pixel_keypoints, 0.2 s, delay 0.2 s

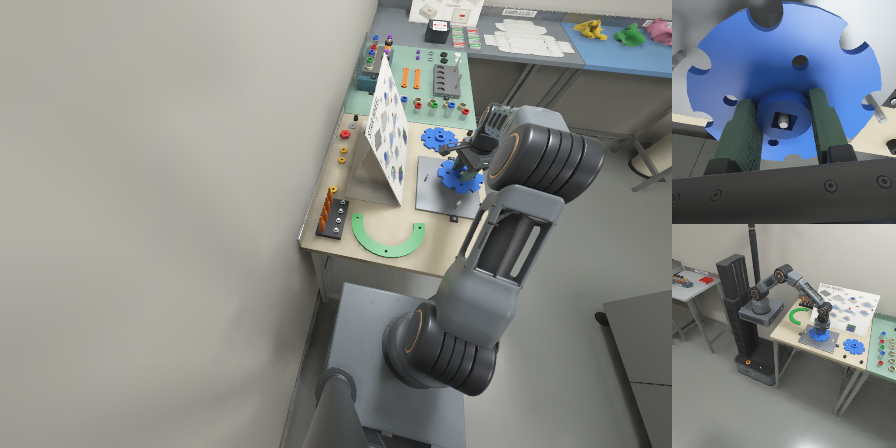R 412 -169 744, 0 50 87, -22 -85 49, 41. Base. Head 12 60. Camera 641, 0 -50 -87

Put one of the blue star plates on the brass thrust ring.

R639390539624440538617422530 B500500500
